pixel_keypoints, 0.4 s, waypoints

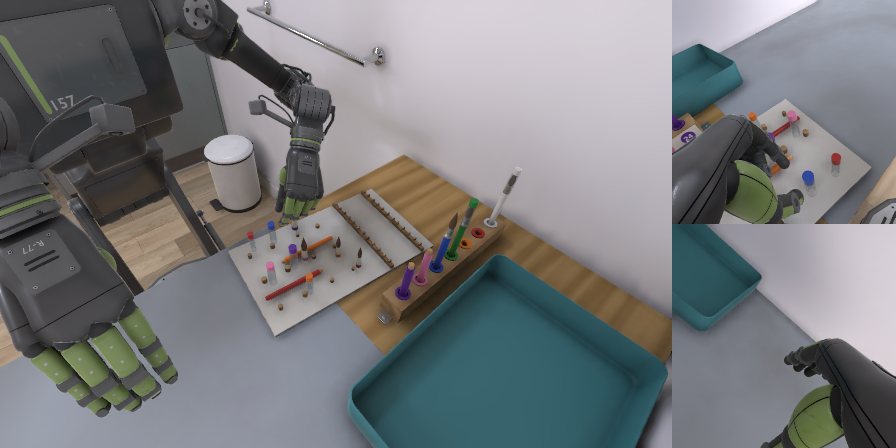R -202 111 337, -2 69 73, 70 53 -48, 96, tips 15 -12 123, 21 106 124, 4 106 125, -13 107 122, -28 104 102. L -111 -20 680, -41 70 59, -26 -70 66, 14, tips 15 -26 124, 15 -67 125, 6 -43 74, -10 -40 66, -21 -39 60. Base. Camera 570, 2 -69 -73

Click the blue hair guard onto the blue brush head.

L456429517435488514438505515t500500500i500500500m500500500r500500499l500500500 B500500500
